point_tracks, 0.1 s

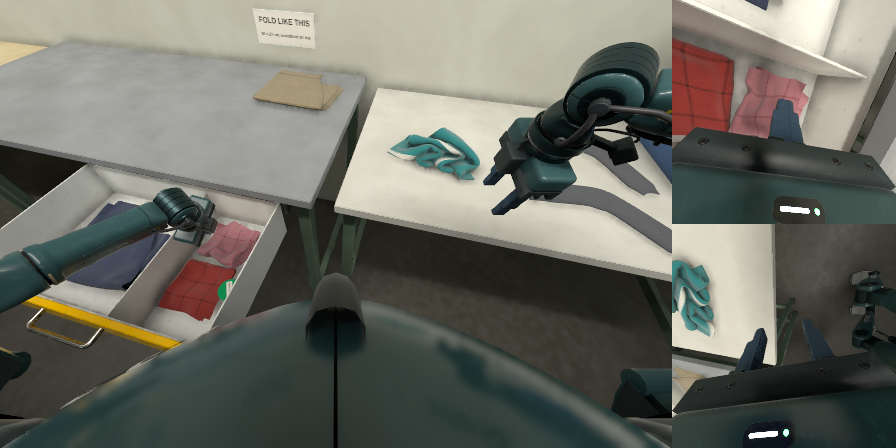R 282 -53 456, 0 43 90, -1 90 -43, 50. L -352 16 709, -18 23 96, 23 -94 27, 0. Base. Head 0 52. Camera 1330, 0 -61 -79
0: (545.2, 145.2, 0.348)
1: (490.4, 176.5, 0.471)
2: (500.8, 210.7, 0.441)
10: (190.8, 217.6, 0.595)
11: (207.7, 225.3, 0.712)
12: (205.0, 232.2, 0.707)
base: (0.000, 0.000, 0.000)
head: (-0.001, 0.909)

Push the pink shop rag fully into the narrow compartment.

0: (545.1, 145.2, 0.348)
1: (490.3, 176.6, 0.471)
2: (500.7, 210.7, 0.441)
10: (196.4, 221.6, 0.631)
11: (211.5, 227.4, 0.749)
12: (209.1, 234.0, 0.744)
